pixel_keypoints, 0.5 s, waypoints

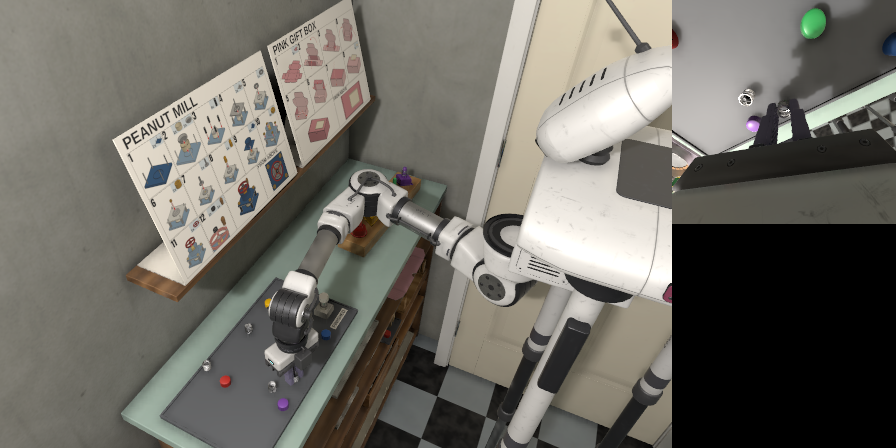R -93 334 1125, -1 77 64, 71 -45 55, 17. Base. Camera 1015, 1 -77 -64

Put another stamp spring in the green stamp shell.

R487556572484613573491608562 B500500500
